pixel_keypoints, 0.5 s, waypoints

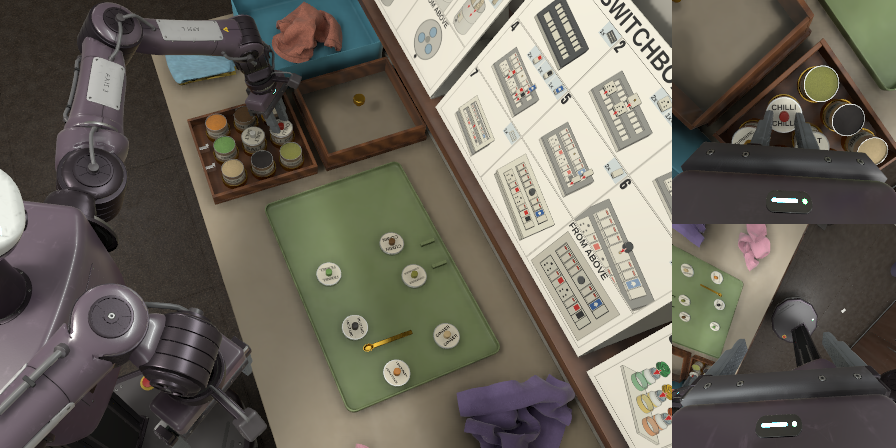R -156 229 827, -1 49 87, -58 71 -40, 110. L -137 -245 1568, 22 57 79, -41 79 -45, 30. Base. Camera 1327, 1 -49 -87

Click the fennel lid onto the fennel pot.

R361728500 L435312449446381452455357452 B500499500
